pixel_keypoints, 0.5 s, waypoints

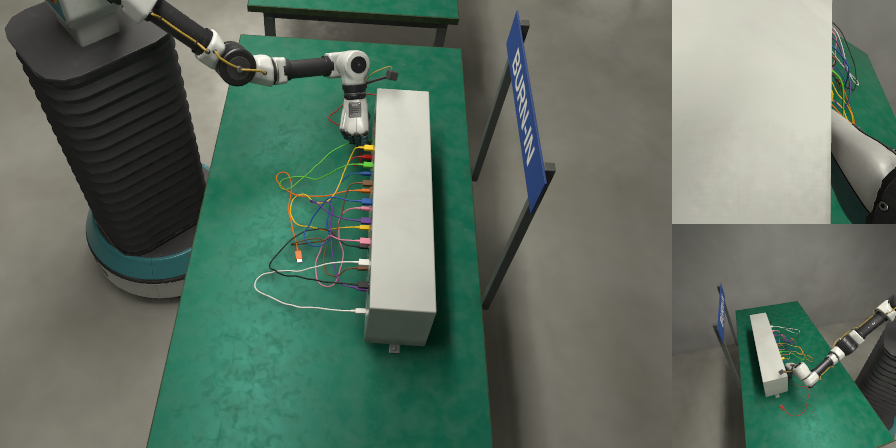R 81 -218 1752, 17 59 79, -11 81 -58, 0, tips 16 36 105, 19 53 108, 7 45 63, -10 44 56, -22 42 51. Base. Camera 1344, 3 -57 -82

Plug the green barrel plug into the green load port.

R524332500529375500530383500t507522485i506474478m500500499r500500499l500500500 B500500500
